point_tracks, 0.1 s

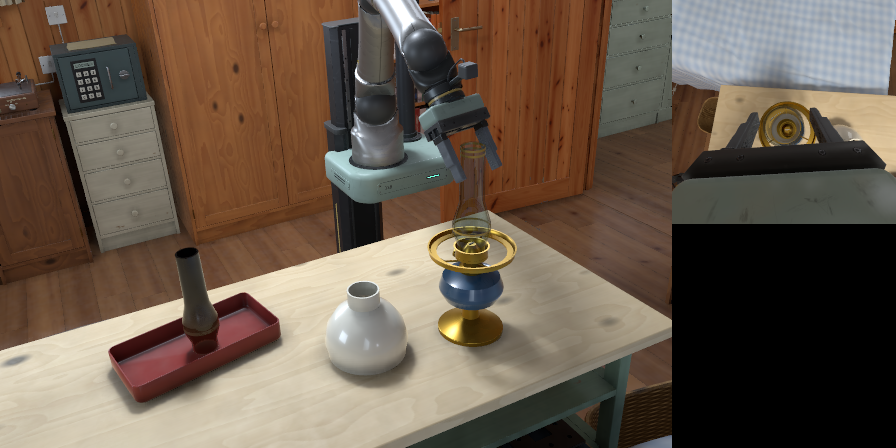R 241 -95 1116, 39 92 -9, -83 31 -46, 73. Base. Camera 1567, -8 -89 -45
0: (447.5, 104.0, 1.127)
1: (495.5, 160.1, 1.138)
2: (455.8, 174.6, 1.095)
base: (0.000, 0.000, 0.000)

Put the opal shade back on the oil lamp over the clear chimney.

0: (446.9, 99.9, 1.125)
1: (494.9, 156.2, 1.136)
2: (455.1, 170.5, 1.093)
